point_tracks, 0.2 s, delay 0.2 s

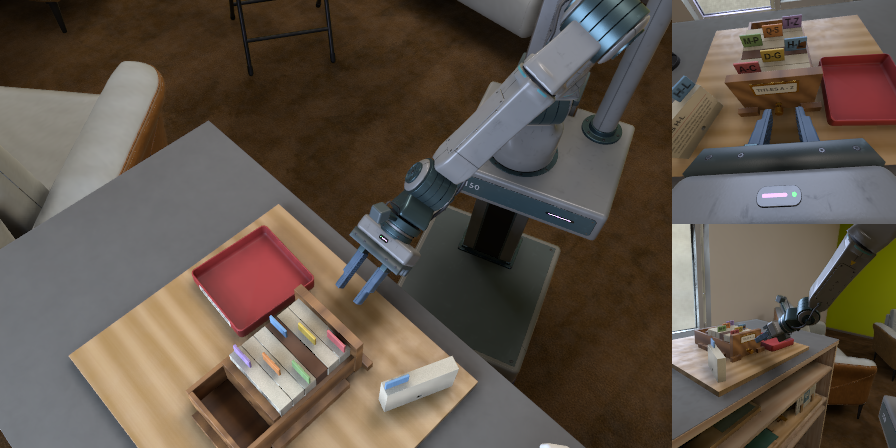R 27 113 1096, -58 80 16, -69 -59 42, 33. Base. Camera 1997, 0 -58 -82
0: (392.7, 233.0, 1.077)
1: (361.9, 298.4, 1.085)
2: (340.3, 278.9, 1.107)
base: (0.000, 0.000, 0.000)

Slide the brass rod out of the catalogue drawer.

0: (393.4, 237.9, 1.074)
1: (362.0, 303.0, 1.083)
2: (340.4, 283.1, 1.105)
